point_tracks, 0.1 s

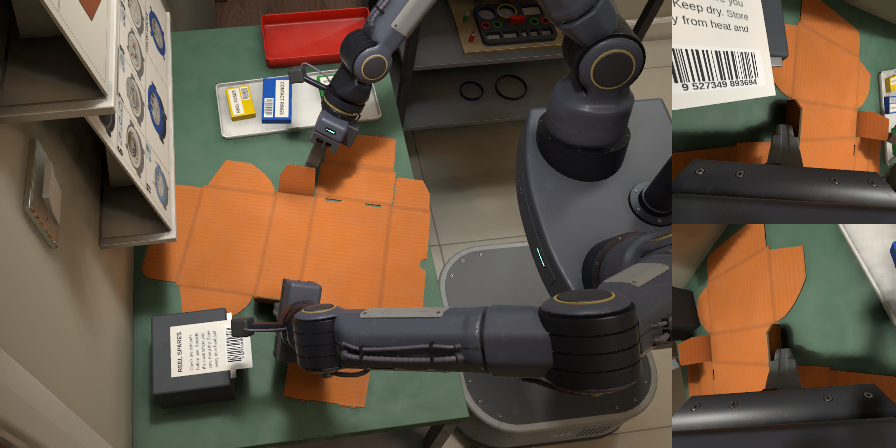R -48 -93 1201, -42 76 49, 11 -49 86, 0. L -83 132 1069, -30 -4 95, 13 -99 0, 0. Base. Camera 1035, 3 -50 -87
0: (337.0, 110.4, 1.143)
1: (306.5, 171.4, 1.193)
2: (308.2, 166.5, 1.210)
10: (300.4, 322.8, 0.955)
11: (281.6, 302.7, 1.069)
12: (279.9, 315.6, 1.069)
base: (0.000, 0.000, 0.000)

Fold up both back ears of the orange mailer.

0: (335.2, 120.3, 1.136)
1: (304.8, 181.3, 1.186)
2: (306.5, 176.2, 1.203)
10: (302.3, 310.5, 0.967)
11: (283.6, 292.0, 1.081)
12: (281.9, 304.7, 1.081)
